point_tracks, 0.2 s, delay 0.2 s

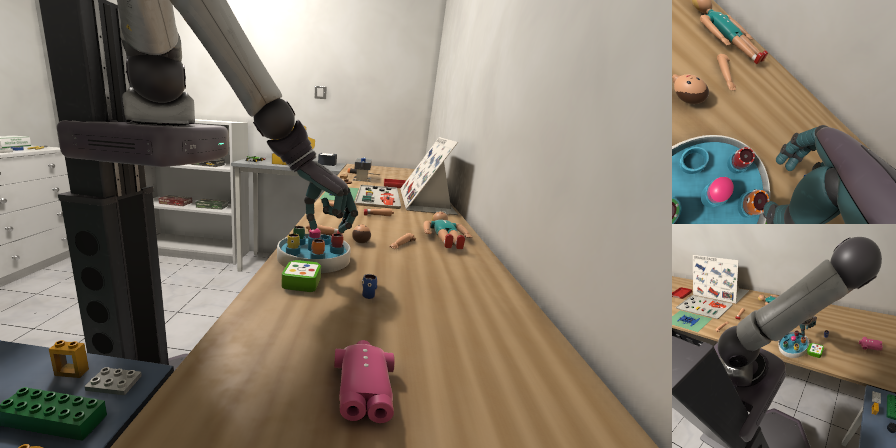R -17 1 727, -7 95 29, 100 7 1, 44, tips 15 17 124, 24 76 125, 7 76 125, -10 40 64, -21 39 59. Base. Camera 1116, 6 -95 -29
0: (330.6, 166.6, 0.692)
1: (311.8, 222.5, 0.726)
2: (342.2, 224.5, 0.727)
3: (0.015, 0.017, 0.124)
4: (0.024, 0.076, 0.125)
5: (0.007, 0.076, 0.125)
6: (-0.010, 0.040, 0.064)
7: (-0.021, 0.039, 0.059)
base: (0.000, 0.000, 0.000)

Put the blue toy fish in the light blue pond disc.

0: (364.8, 190.1, 0.617)
1: (342.5, 251.0, 0.653)
2: (376.3, 253.6, 0.651)
3: (0.015, 0.016, 0.124)
4: (0.024, 0.077, 0.125)
5: (0.007, 0.077, 0.125)
6: (-0.010, 0.040, 0.065)
7: (-0.021, 0.039, 0.060)
